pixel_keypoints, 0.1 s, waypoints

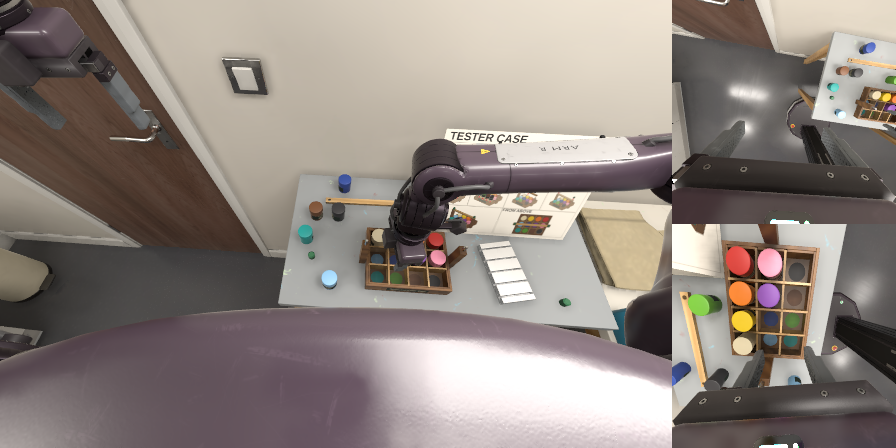R 142 70 623, 0 46 89, 8 88 -46, 56. L -333 -147 367, 0 47 88, 100 0 0, 110. Base. Head 0 62. Camera 729, 0 -47 -88

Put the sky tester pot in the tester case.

R565510494550522495558566495 L166192500308341500216341500 B500500500 E500500
